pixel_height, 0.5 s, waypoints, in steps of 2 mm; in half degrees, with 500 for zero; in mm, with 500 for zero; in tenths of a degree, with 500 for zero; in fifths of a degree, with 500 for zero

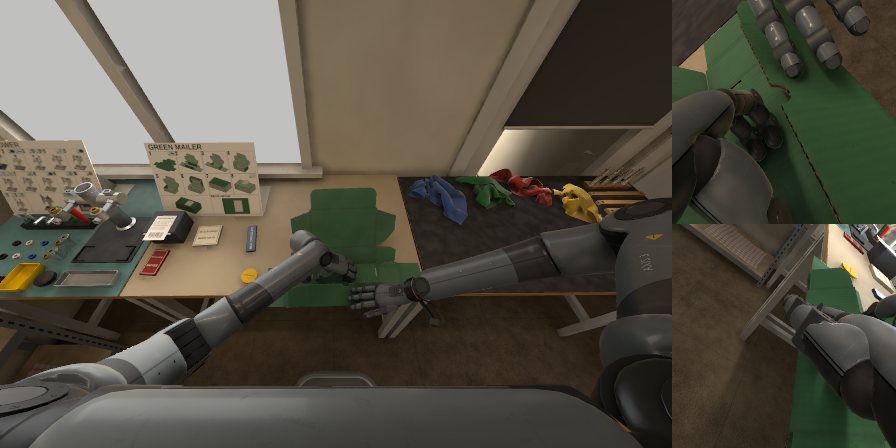R 145 732 231, -7 100 1, -99 -7 10, 28, tips 58 103 73, 33 143 97, 6 153 102, -22 145 96. L -5 742 337, -11 99 1, -99 -11 -6, 79, tips 18 13 121, 27 -81 104, 6 -84 109, -16 -79 105. Base. Head 0 52. Camera 1548, 0 79 62, 100 0 0

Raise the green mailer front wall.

R380306407499502500499t500500500m500500500r500502496 L333279398498501500485t500494502i500500501m500499502r500499500 E500500
